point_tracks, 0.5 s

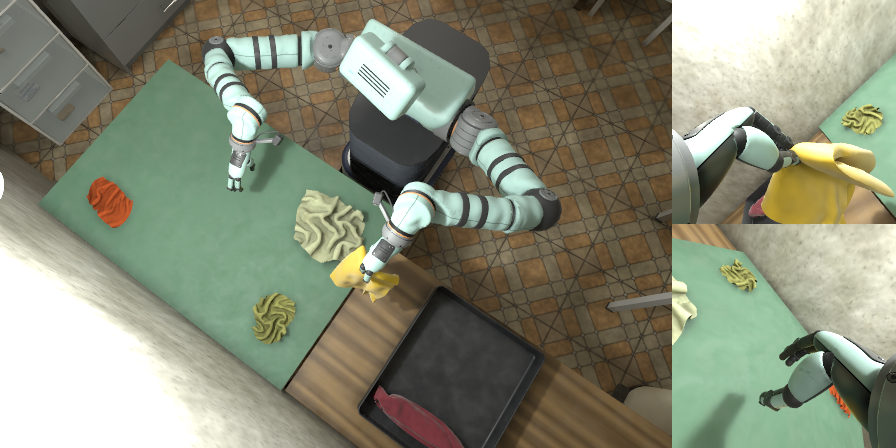R -242 -123 1181, 1 24 97, -49 85 -21, 51, tips 13 7 105, 18 71 105, 3 71 105. L 66 106 975, -16 48 86, 55 -69 48, 0, tips 13 -27 105, 18 -38 104, 3 -39 105. Base. Camera 1245, -1 -25 -97
0: (234.2, 159.9, 1.065)
1: (251.6, 166.3, 1.189)
2: (237.4, 188.1, 1.174)
3: (0.013, 0.007, 0.105)
4: (0.018, 0.071, 0.105)
5: (0.003, 0.071, 0.105)
10: (378.6, 247.9, 0.871)
11: (367.3, 267.8, 0.980)
12: (362.6, 274.5, 0.970)
13: (0.013, -0.027, 0.105)
14: (0.018, -0.038, 0.104)
15: (0.003, -0.039, 0.105)
base: (0.000, 0.000, 0.000)

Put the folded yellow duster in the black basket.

0: (234.6, 159.8, 1.064)
1: (252.0, 166.2, 1.188)
2: (237.8, 188.0, 1.173)
5: (0.004, 0.071, 0.105)
10: (379.3, 247.8, 0.871)
11: (367.9, 267.8, 0.979)
12: (363.3, 274.5, 0.970)
13: (0.018, -0.066, 0.085)
14: (0.014, -0.017, 0.090)
15: (0.004, -0.029, 0.098)
base: (0.003, 0.157, 0.000)
